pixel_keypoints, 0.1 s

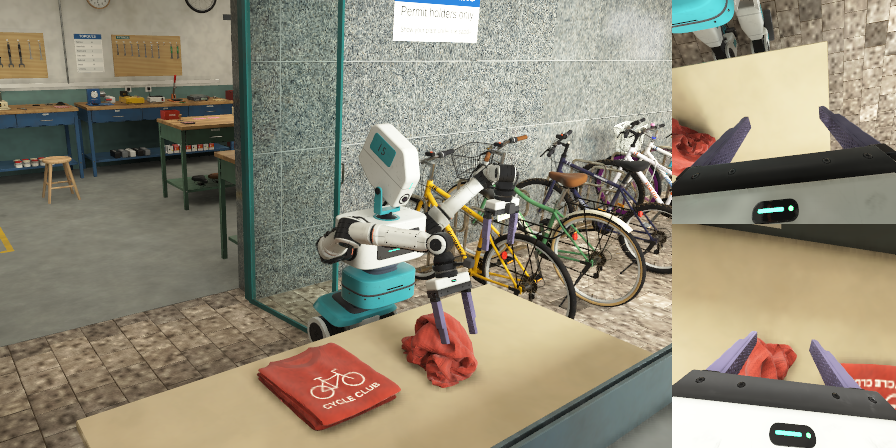R 343 308 1631, 20 98 -3, -82 15 -55, 98. L 583 70 2110, -2 95 30, 81 -16 56, 128. Base. Camera 1741, 2 -95 -30

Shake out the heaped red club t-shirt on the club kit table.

R610601499628659492606668512 L663480500 B500500500
